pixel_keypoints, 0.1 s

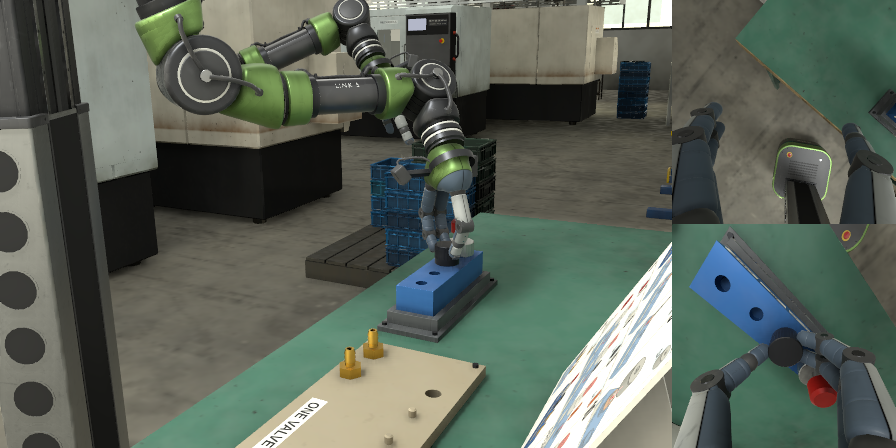R 168 31 1028, 4 97 26, -33 -23 92, 29, tips 0 -23 144, 12 22 146, -12 23 146. L 127 -184 1343, 40 86 31, 9 30 -95, 126, tips 0 75 145, 12 -74 147, -12 -74 147. Base. Camera 397, -3 -96 -26

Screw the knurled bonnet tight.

R611413499615534506605525492t500507499i500494499m500494499 L540275500570369500557351500 B500500500
